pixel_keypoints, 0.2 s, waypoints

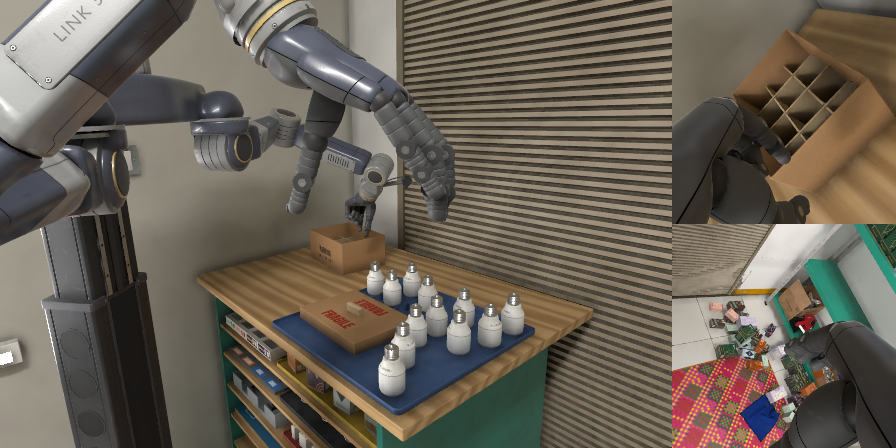R 24 -19 369, 4 97 25, 98 2 -22, 96, tips 15 -12 123, 21 106 124, 4 106 125, -13 107 122, -28 104 102. L 82 18 1346, -6 95 29, 31 30 -90, 19, tips 15 -22 124, 15 -69 125, 6 -43 73, -10 -40 65, -21 -39 59. Base. Camera 510, -4 -97 -25

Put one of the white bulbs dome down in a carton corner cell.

R524236500461464501598465501 L530452483530514479524506486t499502501i499495501m500500501r500500501l500500501 B500500500
